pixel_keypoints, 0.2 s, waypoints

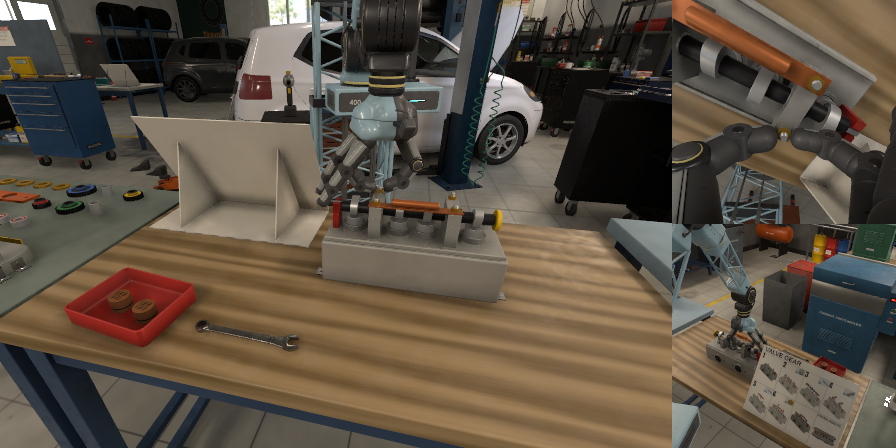R 85 -65 631, 0 88 48, -98 10 -18, 12, tips 0 -19 157, 30 115 165, 0 17 159, -30 109 169. Base. Camera 394, 0 -88 -47

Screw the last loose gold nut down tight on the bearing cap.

R546355501547446506536451494t500500500i500507494m500500501r500514490 B500500500
